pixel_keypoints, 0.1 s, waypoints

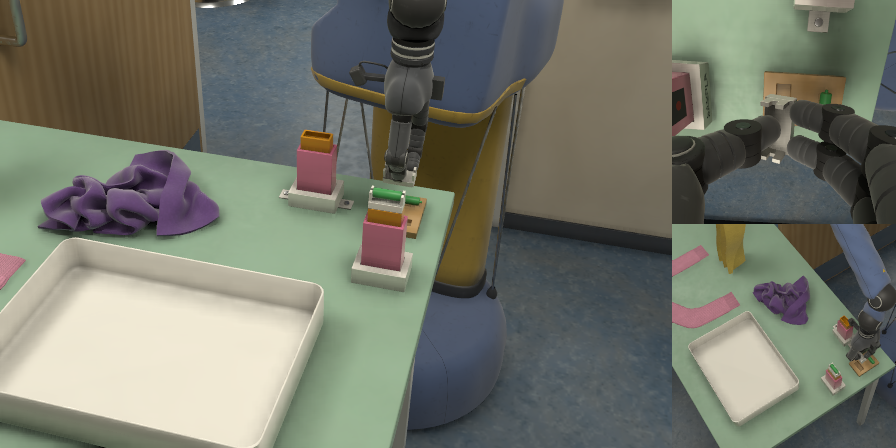R 99 -90 1280, -4 80 59, 25 -57 79, 5, tips 0 -14 174, 15 14 176, -15 14 176. Camera 803, 2 -80 -60

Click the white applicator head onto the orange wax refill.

R550243481544358484547349481t500515493i500491497m500491497
